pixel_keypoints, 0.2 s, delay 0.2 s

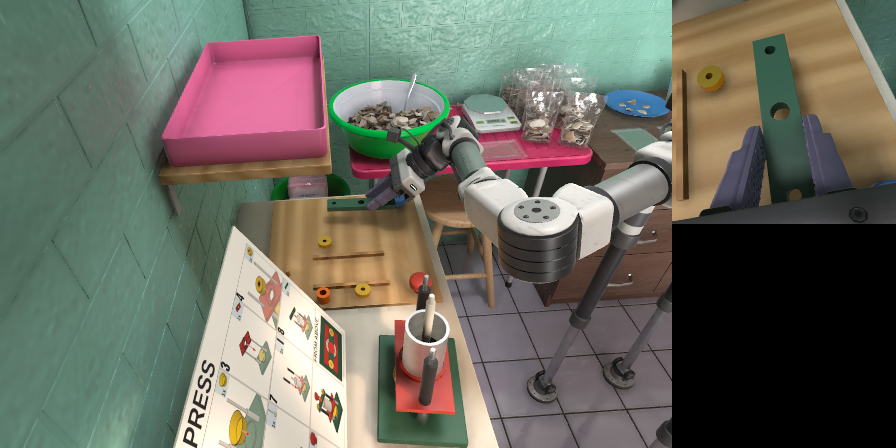R 80 -53 987, -71 53 47, 1 -65 76, 29. Base. Camera 678, -5 -75 -65

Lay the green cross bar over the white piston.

R582408378533458411538442404 B500500500
